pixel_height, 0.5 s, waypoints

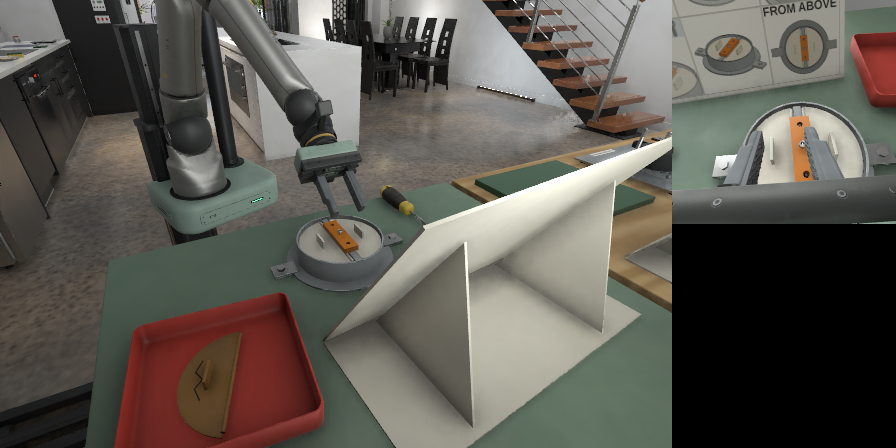R 16 297 540, 35 55 -76, -91 0 -42, 40. Base. Camera 388, 0 52 85, 100 1 0

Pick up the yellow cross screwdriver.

R390174072478497489512
